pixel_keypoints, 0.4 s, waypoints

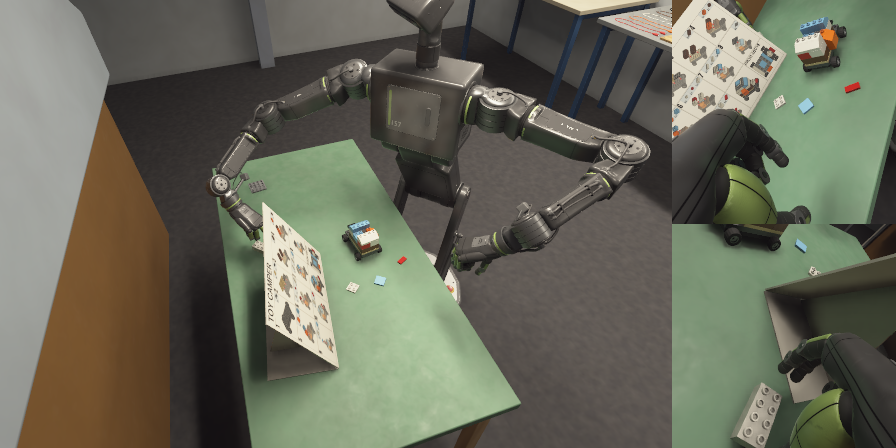R -264 43 1372, 5 72 69, 87 31 -39, 75, tips 15 2 125, 24 92 125, 6 91 125, -10 40 66, -21 39 59. L 344 115 1054, 5 71 70, 90 27 -33, 25, tips 16 -19 124, 15 -74 125, 6 -44 74, -10 -40 66, -22 -39 59. Base. Camera 1773, -5 -72 -69

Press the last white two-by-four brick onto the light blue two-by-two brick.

R415483493411515493432528493t500499500i500501500m500500500r500500500l500500500 L638517500637567502623560499t500500500i500501500m500500500r500500500l500500500 B500500500
